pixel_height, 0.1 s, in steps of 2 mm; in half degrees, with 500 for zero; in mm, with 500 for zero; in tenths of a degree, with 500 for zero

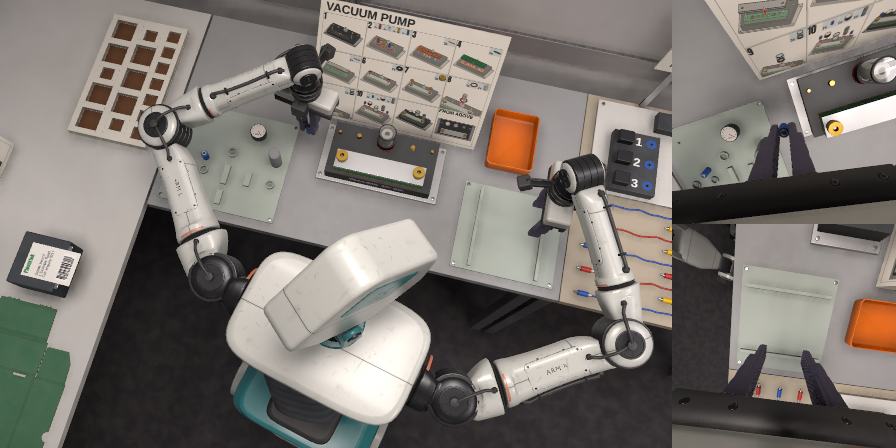R 430 1285 409, 0 100 0, 24 0 97, 56. L -68 1293 634, -1 100 -1, 92 1 -40, 15. Base. Camera 2267, 0 96 29, 100 1 0

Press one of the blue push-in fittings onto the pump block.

R536217491500500500500 L328119487501500499485 B500500500
